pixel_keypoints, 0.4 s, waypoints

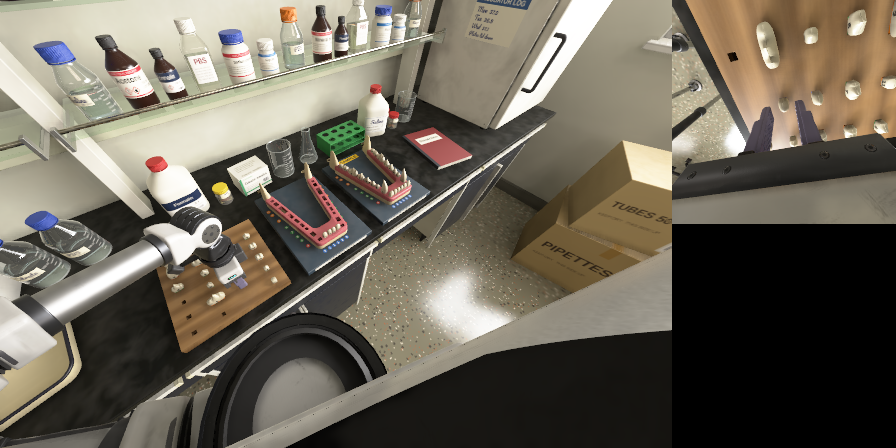R -255 143 589, 0 61 79, -61 -63 49, 30. Base. Camera 611, 0 -61 -79

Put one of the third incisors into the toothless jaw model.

R387551530409594525401574524 B500500500
